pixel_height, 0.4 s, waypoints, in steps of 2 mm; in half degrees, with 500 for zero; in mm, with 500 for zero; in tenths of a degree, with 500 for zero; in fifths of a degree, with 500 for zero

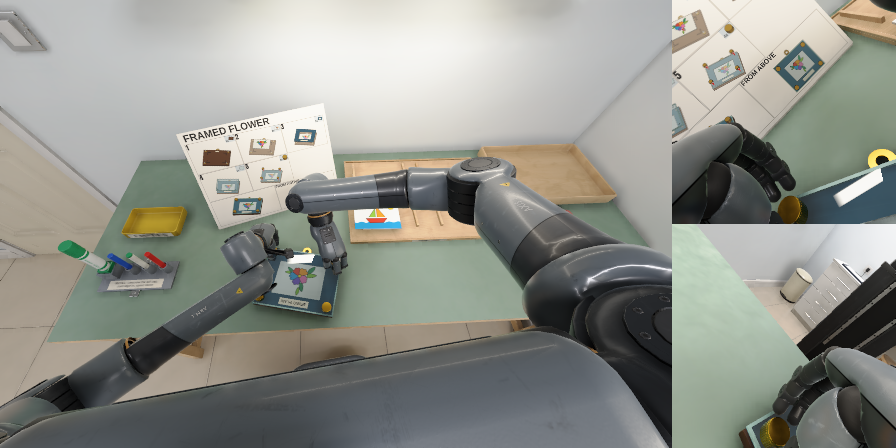R -3 665 312, -2 100 -1, 37 0 -93, 30, tips 17 23 123, 26 70 124, 6 70 124, -13 40 66. L -184 666 343, 1 100 -1, 12 -1 -99, 30, tips 17 -23 124, 26 -70 125, 6 -70 125, -13 -40 66. Base. Head -9 57. Camera 1470, 0 84 54, 100 0 0

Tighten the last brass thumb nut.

R334258402500495499499t500501500i500499500m500500500r500500499 L272248402501494501499t500498500i500501500m500501500r500500500 B500500500
